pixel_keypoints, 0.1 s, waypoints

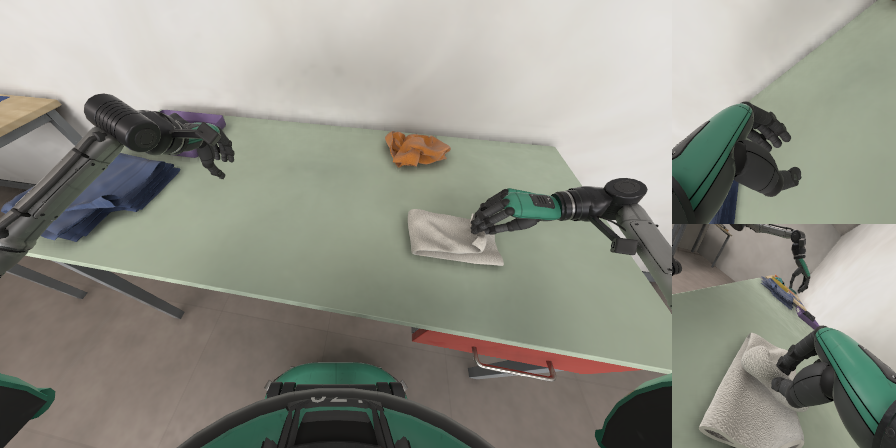R 339 13 523, -48 46 74, -86 -41 -30, 3, tips 17 39 124, 21 58 127, 10 56 128, -13 47 121, -28 49 110. L -265 -139 531, 1 47 88, -11 88 -46, 36, tips 15 -21 124, 21 -72 126, 4 -72 125, -13 -72 122, -28 -75 109. Base. Head 0 46. Camera 1288, 0 -60 -80

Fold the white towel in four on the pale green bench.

R702454466643500469639496473t505541474i498471486m495482490r500500500l500500500 L361348504385428502395397506t500500500i500500500m500500500r500500500l500500500 B500500500 E501500
